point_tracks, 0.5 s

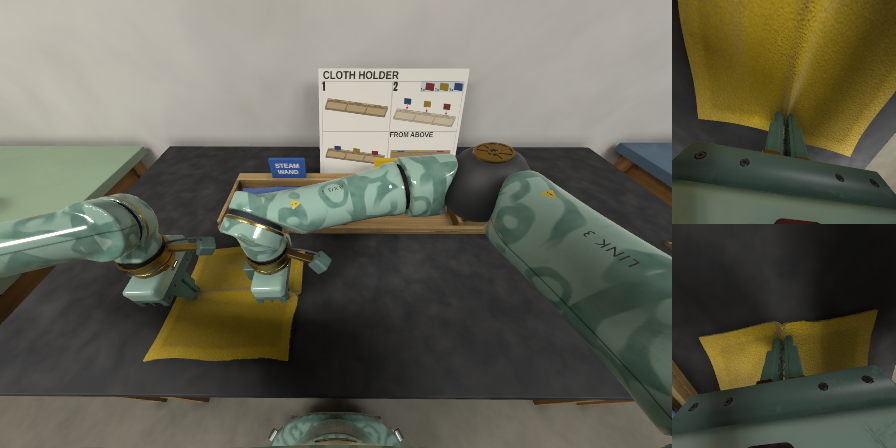R -105 138 455, 1 68 74, 4 73 -68, 4. L -293 139 454, 0 65 76, 3 76 -65, 4. Base. Head 0 49. Camera 448, 0 -66 -75
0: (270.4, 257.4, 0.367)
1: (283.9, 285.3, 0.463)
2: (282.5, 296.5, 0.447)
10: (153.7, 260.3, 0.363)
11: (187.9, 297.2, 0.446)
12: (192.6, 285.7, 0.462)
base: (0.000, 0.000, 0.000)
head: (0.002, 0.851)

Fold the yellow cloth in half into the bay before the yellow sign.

0: (268.2, 252.1, 0.355)
1: (281.9, 282.7, 0.451)
2: (280.7, 292.1, 0.437)
10: (147.6, 255.1, 0.352)
11: (184.5, 292.9, 0.436)
12: (188.5, 283.3, 0.449)
